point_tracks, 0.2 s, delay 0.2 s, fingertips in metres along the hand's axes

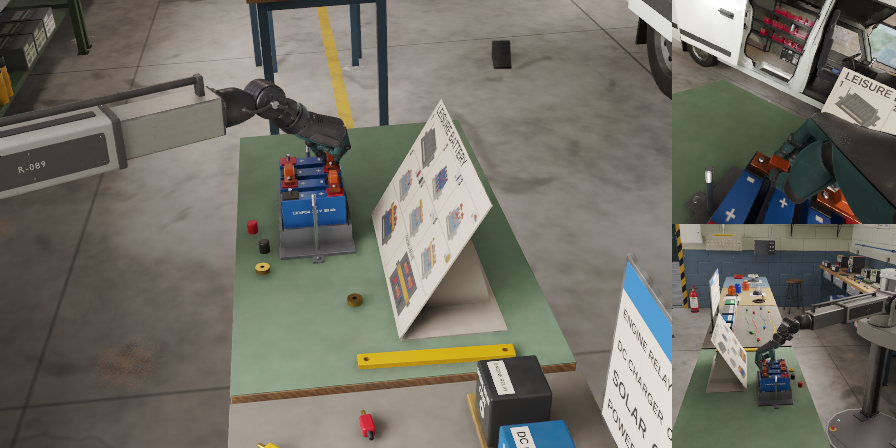R -11 -149 1750, 10 62 78, 98 -18 1, 10, tips 16 33 122, 23 59 122, 5 58 123, -8 28 64, -17 31 56. Base. Camera 949, -5 -84 -54
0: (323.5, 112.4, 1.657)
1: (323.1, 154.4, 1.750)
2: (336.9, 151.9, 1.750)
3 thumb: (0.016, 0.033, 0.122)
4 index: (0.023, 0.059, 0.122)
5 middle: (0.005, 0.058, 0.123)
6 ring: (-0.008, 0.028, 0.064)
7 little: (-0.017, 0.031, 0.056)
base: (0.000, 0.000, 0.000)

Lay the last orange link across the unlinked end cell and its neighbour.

0: (323.4, 116.5, 1.661)
1: (325.3, 157.7, 1.755)
2: (334.5, 156.1, 1.755)
3 thumb: (0.018, 0.059, 0.111)
4 index: (0.022, 0.048, 0.119)
5 middle: (0.005, 0.046, 0.118)
6 ring: (-0.008, 0.029, 0.063)
7 little: (-0.017, 0.031, 0.057)
